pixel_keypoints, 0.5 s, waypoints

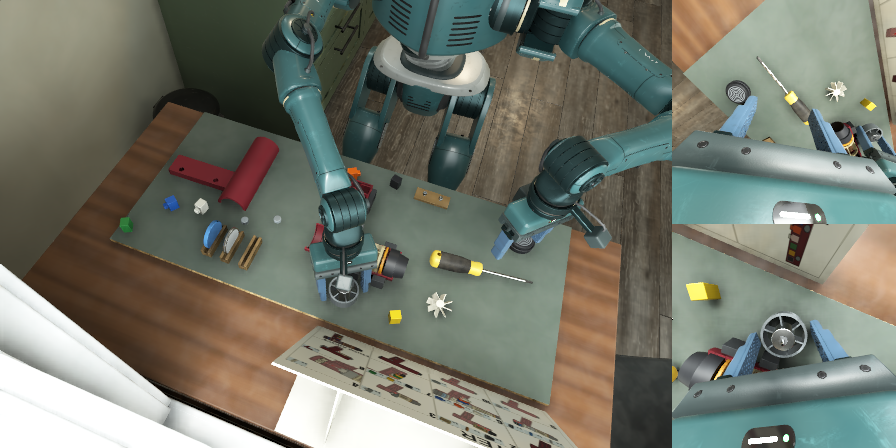R 15 123 881, 2 69 72, -97 18 -15, 70. L 312 33 799, -4 54 84, -91 33 -25, 72. Base. Camera 839, 3 -53 -85

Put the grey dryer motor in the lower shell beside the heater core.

R506529490525587490488598493 L705465500654539500696510501 B500500500
